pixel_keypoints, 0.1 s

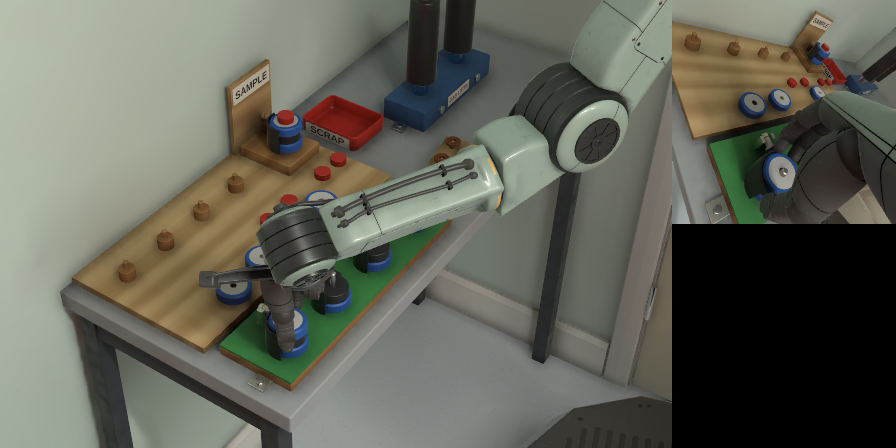R -62 120 1418, 0 76 64, -2 -64 76, 51, tips 19 20 148, 31 91 150, 8 91 150, -13 51 68. Base. Camera 1071, 0 -77 -64

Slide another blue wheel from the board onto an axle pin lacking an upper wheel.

R447528497450667496451603499t500498500i499504500m500503500r500498505 B500500500
